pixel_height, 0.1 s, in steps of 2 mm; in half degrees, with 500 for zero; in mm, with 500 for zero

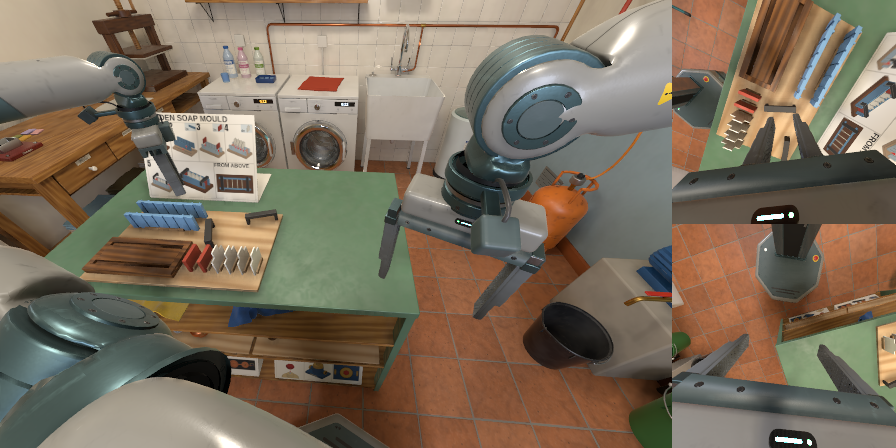R 138 320 194, 0 100 0, -88 0 47, 128. L -417 383 533, 1 100 -1, -49 1 87, 34. Camera 1438, 0 70 71, 100 0 0

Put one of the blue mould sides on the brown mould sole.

R428285559500500500500 L164194506501529501500
